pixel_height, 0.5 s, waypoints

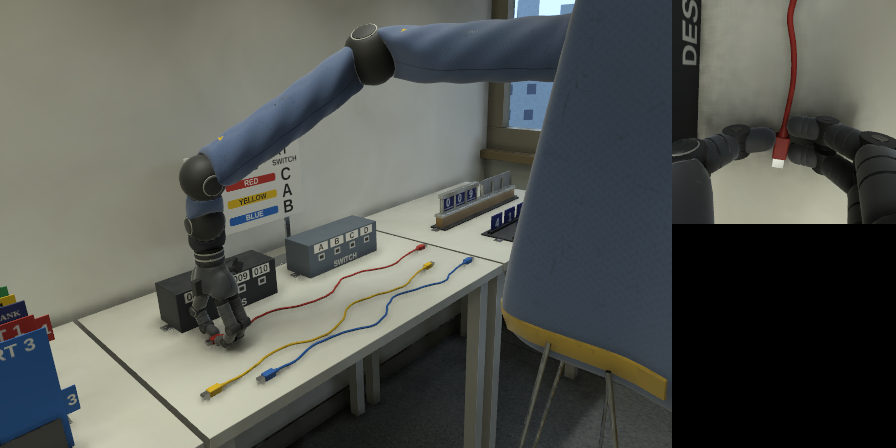R -276 562 978, 0 100 0, 80 0 -60, 11, tips 0 -20 159, 15 12 161, -15 14 160. Base. Camera 565, -2 31 95, 100 5 0

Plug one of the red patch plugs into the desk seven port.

R220338002500500500490t500524485i500482488m500479488 B500501500
